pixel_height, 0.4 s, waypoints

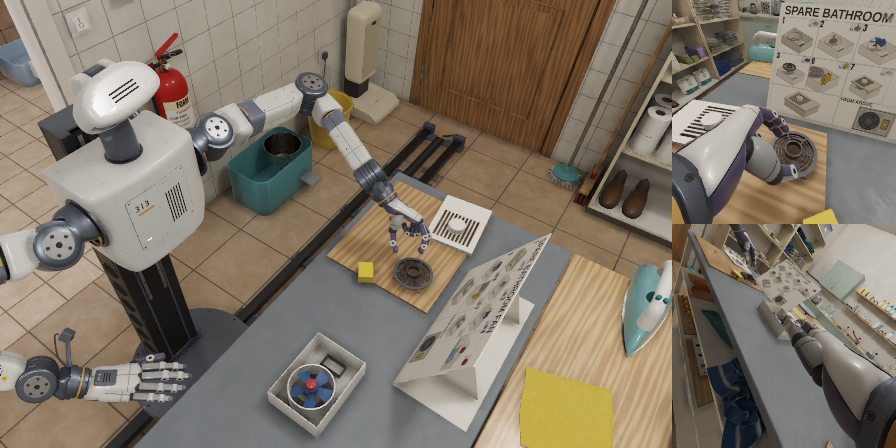R -384 1061 483, 38 92 6, 91 -39 14, 29, tips 55 104 74, 27 143 97, 5 153 102, -17 142 101, -40 123 85. L 211 1058 886, 1 78 -63, -100 3 3, 52, tips 15 -14 124, 24 -80 125, 6 -81 125, -10 -40 66, -22 -39 59. Base. Camera 1156, 1 74 68, 100 -2 0

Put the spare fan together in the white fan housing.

R150389095500500500501t501500500i500500500m500500500r500503496l499501499 L412242097497480503501t500500500i500500500r500500500l500500500
